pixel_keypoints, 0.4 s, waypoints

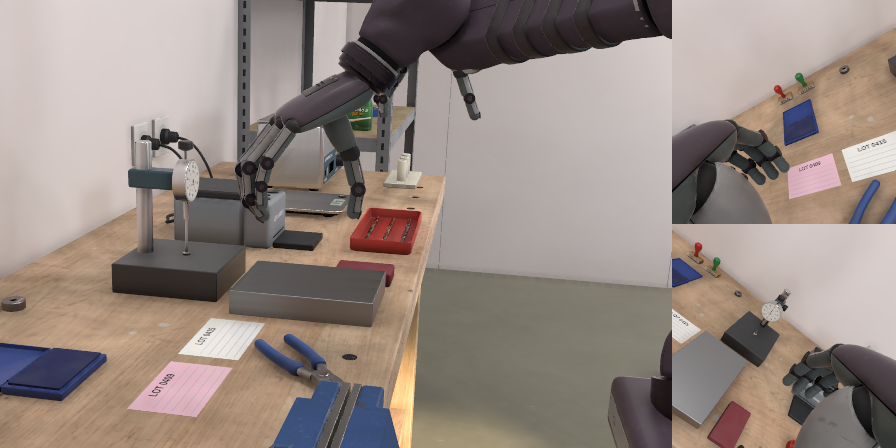R 139 -169 1244, -3 97 24, -98 -7 16, 114, tips 15 -24 137, 21 109 141, 4 109 141, -13 110 136, -28 111 118. L -29 -19 913, -3 97 25, 99 -1 14, 84, tips 15 7 140, 21 -92 141, 4 -93 141, -12 -94 136, -27 -97 121. Camera 409, 3 -97 -24

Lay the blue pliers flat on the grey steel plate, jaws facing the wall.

R597206500 L466464566503604583421622545t500503499i500499500m500500500r500500500
